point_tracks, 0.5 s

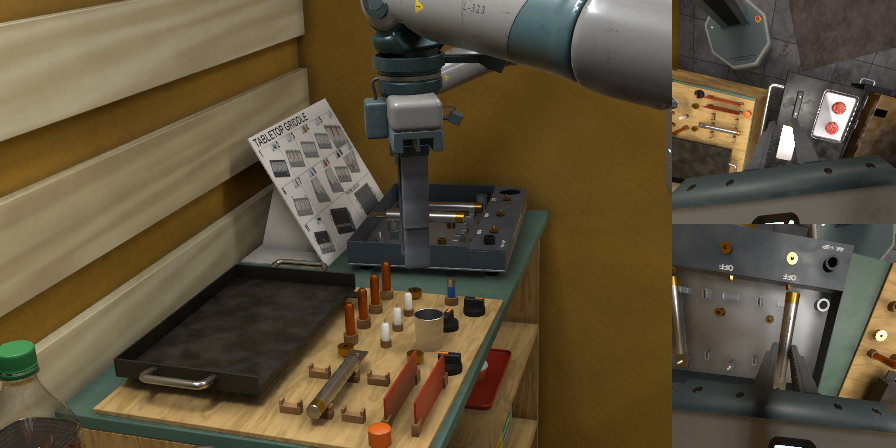R 160 -20 1879, 6 95 30, -29 31 -91, 21. L 82 27 964, 6 95 31, 3 30 -95, 28. Base. Camera 1528, -6 -95 -31
0: (412.6, 154.8, 1.842)
1: (416.6, 209.9, 1.898)
2: (412.3, 216.0, 1.860)
10: (410.3, 134.8, 0.927)
11: (416.8, 256.6, 0.941)
12: (411.8, 241.3, 0.987)
base: (0.000, 0.000, 0.000)

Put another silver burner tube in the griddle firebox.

0: (414.6, 168.1, 1.858)
1: (417.4, 223.7, 1.905)
2: (415.4, 226.9, 1.886)
10: (409.7, 135.3, 0.927)
11: (416.3, 257.1, 0.941)
12: (411.3, 241.7, 0.987)
